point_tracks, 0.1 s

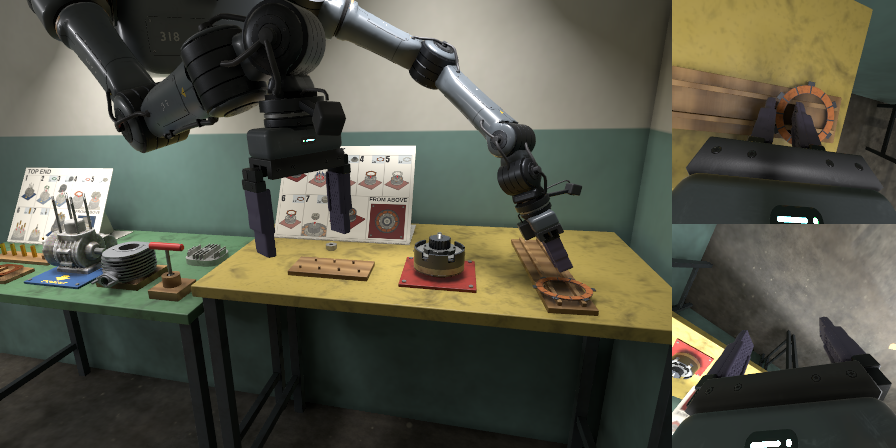R -36 10 505, 8 95 29, -79 23 -57, 94. L 483 83 928, 47 88 7, -21 19 -96, 26. Base. Camera 431, -4 -96 -29
0: (293.3, 126.8, 0.470)
1: (341.9, 220.3, 0.537)
2: (260.7, 244.5, 0.472)
10: (536.2, 212.1, 0.919)
11: (563.6, 264.5, 0.906)
12: (557.5, 258.6, 0.950)
base: (0.000, 0.000, 0.000)

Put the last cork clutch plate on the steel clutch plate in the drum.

0: (293.3, 126.8, 0.470)
1: (341.8, 220.3, 0.538)
2: (260.7, 244.5, 0.472)
10: (535.8, 215.8, 0.921)
11: (563.3, 268.1, 0.908)
12: (557.0, 262.0, 0.952)
